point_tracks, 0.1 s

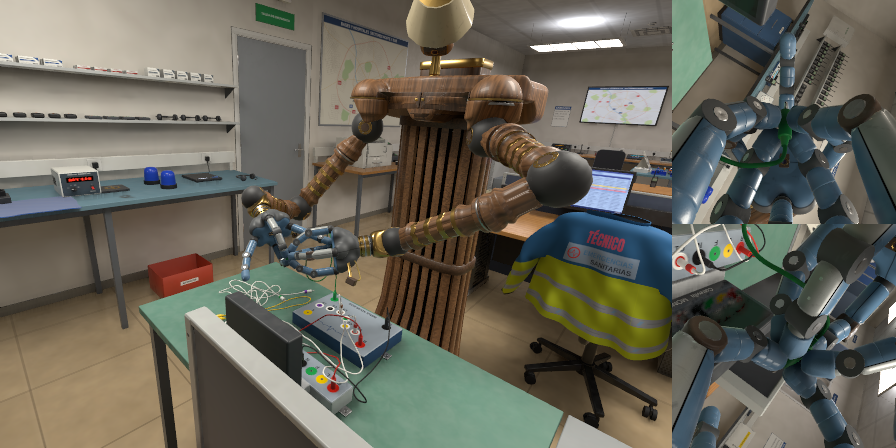R -134 96 943, 46 63 -62, -3 -69 -72, 3, tips 0 -10 162, 129 0 171, 0 13 163, -115 0 177. L -115 86 952, -99 13 -3, 4 4 -100, 10, tips 0 17 176, 18 1 179, 2 -13 177, -14 2 177. Base. Camera 661, 5 -95 -30
0: (270.6, 229.9, 1.018)
1: (286.1, 261.0, 0.952)
2: (285.0, 255.8, 0.935)
3: (0.000, -0.010, 0.162)
4: (0.129, 0.000, 0.171)
5: (0.000, 0.013, 0.163)
6: (-0.115, 0.000, 0.177)
10: (336.5, 248.6, 0.956)
11: (292.6, 254.9, 0.937)
12: (293.6, 253.5, 0.967)
13: (0.000, 0.017, 0.176)
14: (0.018, 0.001, 0.179)
15: (0.002, -0.013, 0.177)
16: (-0.014, 0.002, 0.177)
base: (0.000, 0.000, 0.000)

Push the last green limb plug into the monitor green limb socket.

0: (270.6, 230.2, 1.018)
1: (286.2, 261.0, 0.950)
2: (285.2, 256.4, 0.936)
3: (0.001, 0.005, 0.149)
5: (-0.001, -0.011, 0.143)
10: (336.3, 248.3, 0.956)
11: (292.6, 254.3, 0.942)
12: (293.2, 253.4, 0.962)
13: (0.000, -0.001, 0.163)
14: (-0.017, 0.000, 0.153)
15: (0.000, 0.018, 0.154)
16: (0.018, 0.000, 0.154)
